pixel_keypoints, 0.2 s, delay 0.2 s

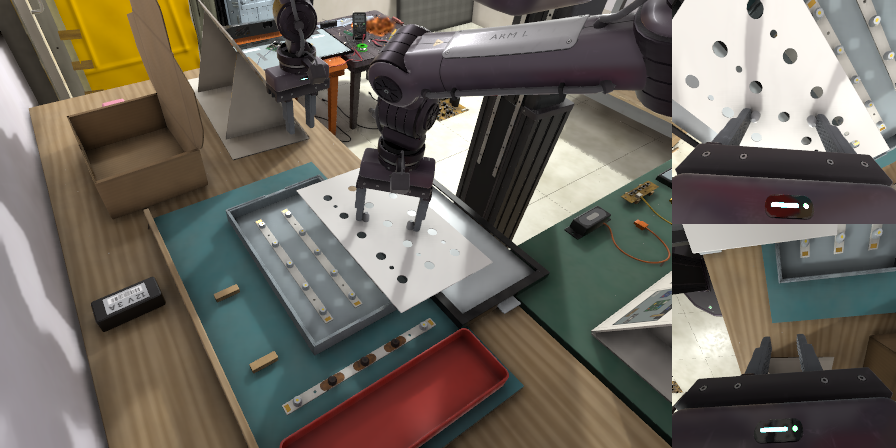R -72 -202 865, -1 70 71, -85 37 -38, 34. L 90 -11 736, -4 72 70, -98 -18 13, 89. Base. Camera 593, 2 -70 -71

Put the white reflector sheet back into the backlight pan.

R461264500 L511415480479492484536507484 B500500500
